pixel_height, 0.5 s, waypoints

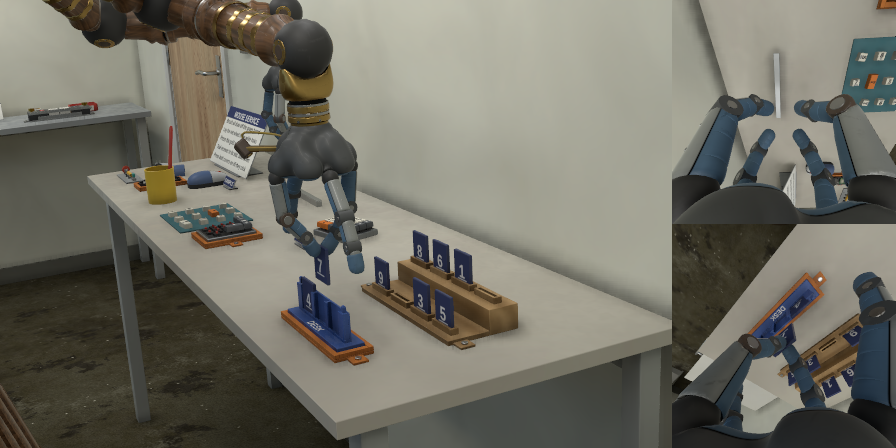R -49 373 1262, 1 100 1, 91 -1 42, 0, tips 0 -9 178, 121 0 174, 0 10 179, -121 0 174. L -123 350 2125, 0 100 0, -40 0 -92, 48, tips 0 34 179, 33 0 179, 0 -34 179, -33 0 179. Camera 514, -2 26 96, 100 7 0

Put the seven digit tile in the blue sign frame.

R317254125500500501500t500515491i495500503m500477484r505500503 L294133163500500500501t500500500i500500500m500500500r500500500
